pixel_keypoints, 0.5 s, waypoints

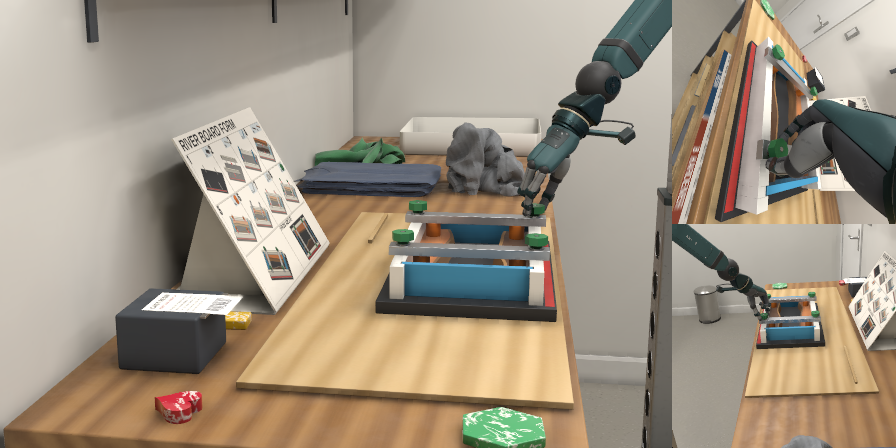R 341 -30 1640, -19 89 41, -70 17 -69, 18, tips 15 24 125, 15 70 125, 6 44 74. Base. Camera 462, -1 -97 -23

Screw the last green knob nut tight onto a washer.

R716375500700472496694474504t503534488i504468488m500500495 B500500500
